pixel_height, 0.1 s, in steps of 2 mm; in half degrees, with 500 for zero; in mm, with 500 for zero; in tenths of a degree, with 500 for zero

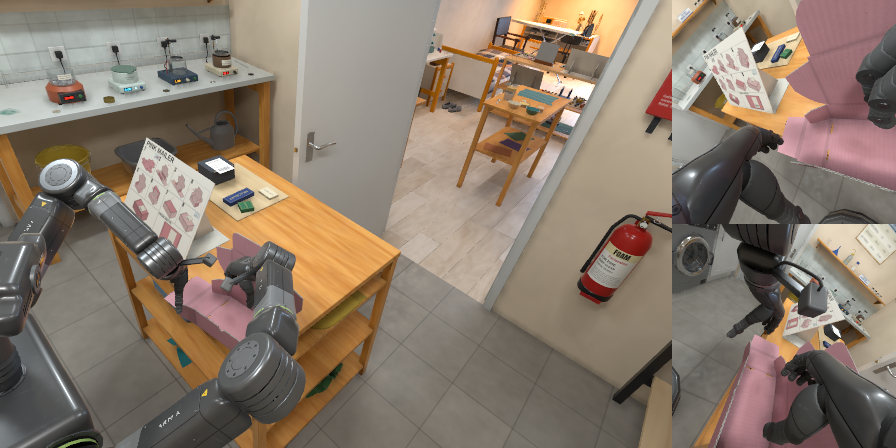R -159 759 671, -5 100 3, -67 -6 74, 69, tips 15 5 125, 21 89 125, 4 89 125, -13 89 122, -28 91 108. L -324 809 697, 0 99 -12, 22 -11 -97, 96, tips 15 12 123, 21 -105 124, 4 -106 125, -13 -107 122, -28 -104 102. Base. Camera 1807, 7 60 79, 99 -11 0

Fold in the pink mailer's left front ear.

R238303498500516500499t500500500i500500500m500500500r500500500l500500500 L174305488495501501500t500500500m500500500r500500500 B500500500
